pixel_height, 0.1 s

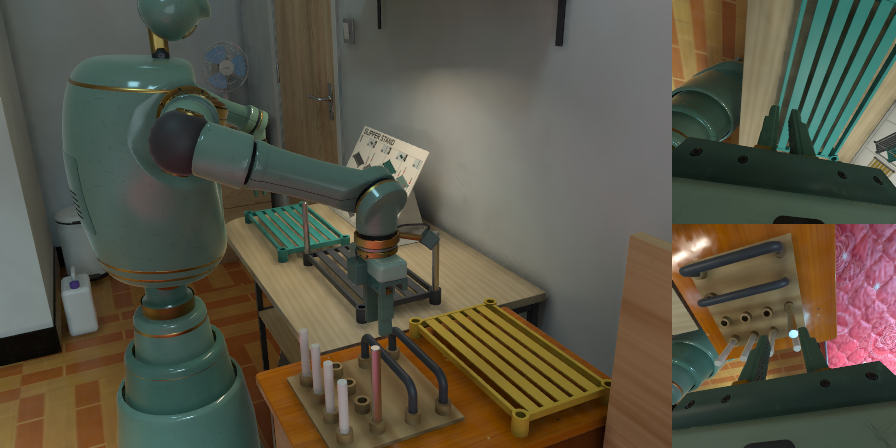R 45 506 894, -1 100 -1, 39 0 -92, 38. L -249 559 1777, 1 100 0, 92 -1 38, 14. Base. Camera 714, -2 35 94, 100 5 0

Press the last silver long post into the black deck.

R374328202499500500500 B500500500
